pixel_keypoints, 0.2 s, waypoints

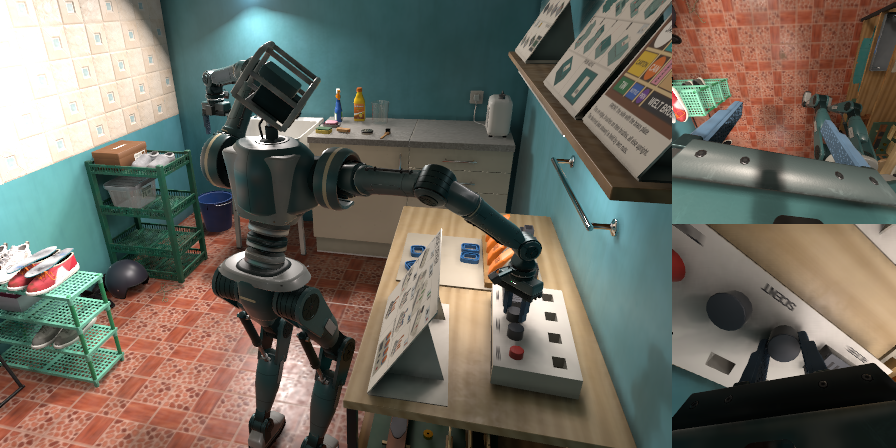R 492 245 1293, 3 90 43, -53 -35 77, 40. L -463 -365 1871, 2 90 43, 87 19 -45, 110. Base. Camera 870, -3 -90 -43

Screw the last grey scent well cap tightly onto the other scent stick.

R683576498687639498666622500 L380317500 B501500500
